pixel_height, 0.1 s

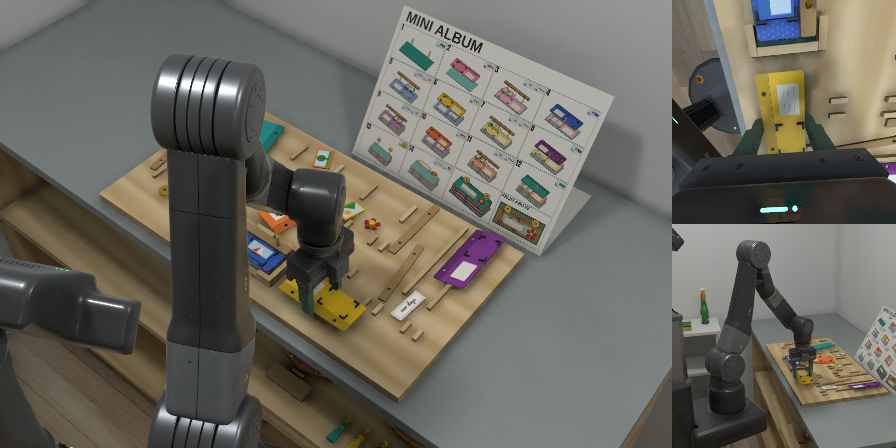R -27 1100 857, 0 100 0, 64 0 77, 59. Camera 1145, 0 74 68, 100 0 0

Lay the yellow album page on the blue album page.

R315275081500474500492
